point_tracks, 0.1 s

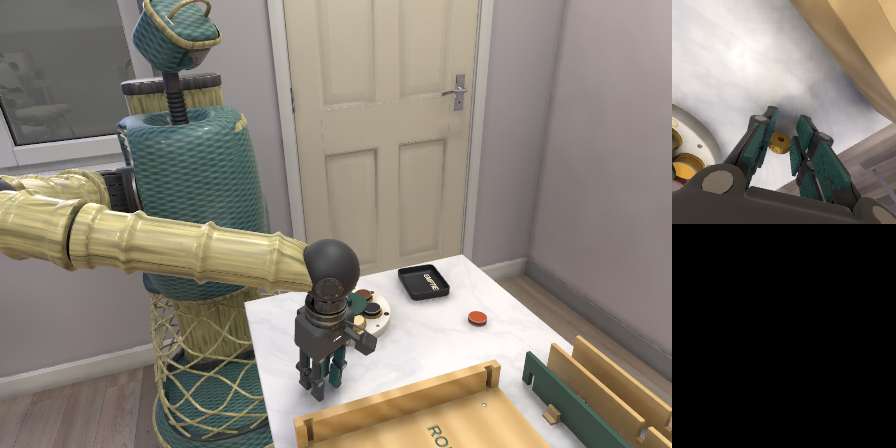R -25 258 739, -7 84 54, -71 34 -62, 27. Camera 574, -6 -90 -43
0: (323.7, 325.6, 0.674)
1: (329.9, 369.1, 0.753)
2: (309.4, 384.5, 0.724)

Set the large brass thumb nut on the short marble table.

0: (322.9, 324.0, 0.676)
1: (328.5, 369.6, 0.751)
2: (310.9, 382.8, 0.726)
